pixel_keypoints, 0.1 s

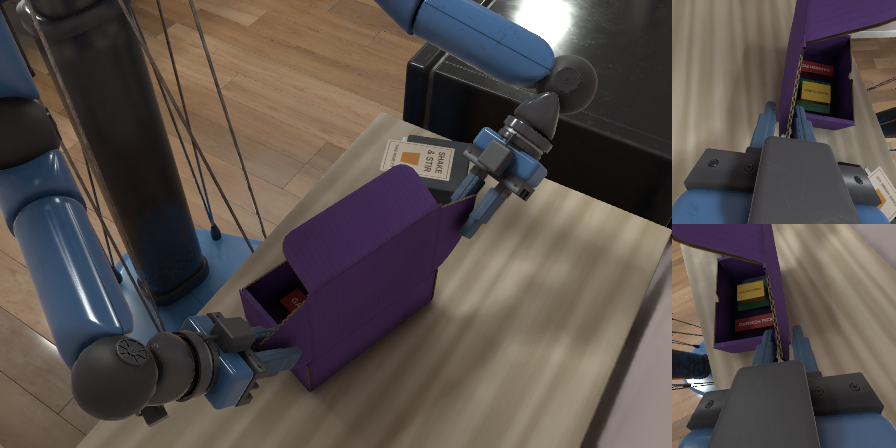R -66 147 780, 61 3 80, 63 59 -50, 24. L 168 -3 898, -58 79 20, -63 -59 50, 23. Base. Camera 857, -2 -64 -77

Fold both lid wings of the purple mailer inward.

R367705500 L677388501611481500634509501 B500500500
